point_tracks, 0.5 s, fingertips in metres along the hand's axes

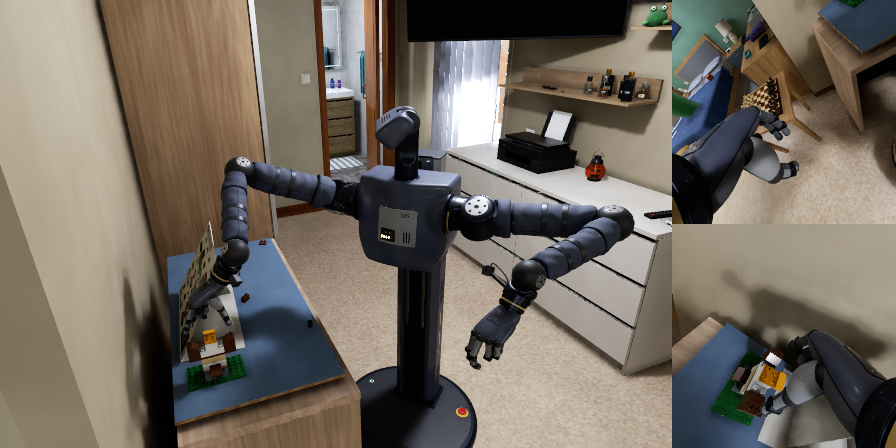R -350 278 1256, 4 91 41, -94 18 -30, 67, tips 18 -8 124, 15 105 124, 6 43 74, -10 41 66, -22 39 59. L 352 317 1097, 5 91 40, 86 -24 45, 43, tips 15 -18 125, 24 -75 125, 6 -76 125, -10 -40 66, -22 -39 60. Base. Camera 1681, -5 -91 -40
0: (199.2, 287.3, 1.208)
1: (222.6, 321.2, 1.269)
2: (189.8, 329.0, 1.243)
3 thumb: (0.018, -0.008, 0.124)
4 index: (0.015, 0.105, 0.124)
5 middle: (0.006, 0.043, 0.074)
6 ring: (-0.010, 0.041, 0.066)
7 little: (-0.022, 0.039, 0.059)
10: (487.6, 314.3, 1.049)
11: (492.5, 351.6, 1.111)
12: (473.8, 361.5, 1.083)
13 thumb: (0.015, -0.018, 0.125)
14 index: (0.024, -0.075, 0.125)
15 middle: (0.006, -0.076, 0.125)
16 ring: (-0.010, -0.040, 0.066)
17 little: (-0.022, -0.039, 0.060)
base: (0.000, 0.000, 0.000)

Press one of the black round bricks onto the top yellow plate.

0: (197.5, 278.2, 1.197)
1: (217.8, 313.6, 1.256)
2: (191.6, 319.7, 1.235)
3 thumb: (0.015, 0.005, 0.124)
4 index: (0.015, 0.092, 0.125)
5 middle: (0.006, 0.044, 0.074)
6 ring: (-0.010, 0.041, 0.065)
7 little: (-0.021, 0.039, 0.059)
10: (487.6, 314.3, 1.049)
11: (492.5, 351.6, 1.111)
12: (473.8, 361.4, 1.083)
17 little: (-0.021, -0.039, 0.060)
